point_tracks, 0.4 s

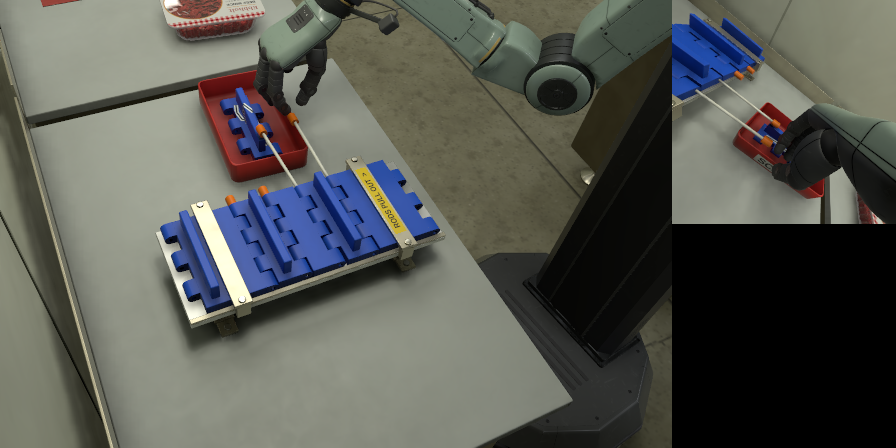R -72 -206 1110, -9 62 78, -90 29 -33, 14, tips 19 40 149, 31 73 150, 8 73 150, -13 48 79. Camera 822, 8 -61 -78
0: (294.2, 37.6, 1.016)
1: (300.7, 95.8, 1.115)
2: (281.7, 100.5, 1.104)
3: (0.019, 0.040, 0.149)
4: (0.031, 0.073, 0.150)
5: (0.008, 0.073, 0.150)
6: (-0.013, 0.048, 0.079)

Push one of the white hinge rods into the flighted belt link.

0: (297.1, 41.7, 1.011)
1: (303.5, 99.7, 1.111)
2: (284.2, 104.5, 1.099)
3: (0.019, 0.039, 0.149)
